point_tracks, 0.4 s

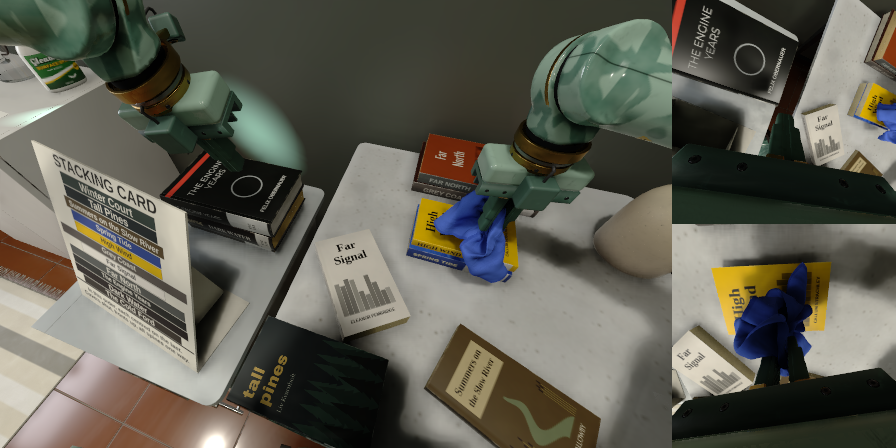R 235 -3 414, 1 62 79, 99 11 -10, 11. L -144 -88 385, 24 38 89, 96 2 -27, 0. Base. Head 9 52. Camera 1193, 0 -62 -78
0: (537.1, 156.6, 0.319)
1: (480.8, 220.1, 0.415)
2: (502.3, 222.4, 0.412)
10: (163.6, 91.0, 0.278)
11: (238.3, 159.8, 0.382)
12: (226.0, 160.3, 0.388)
base: (0.000, 0.000, 0.000)
head: (0.151, 0.900)

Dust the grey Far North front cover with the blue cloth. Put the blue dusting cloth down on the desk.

0: (539.4, 157.2, 0.319)
1: (483.8, 220.6, 0.415)
2: (501.9, 222.6, 0.413)
10: (165.8, 90.6, 0.277)
11: (239.8, 159.7, 0.382)
12: (227.5, 160.2, 0.387)
base: (-0.020, -0.080, -0.117)
head: (0.149, 0.900)
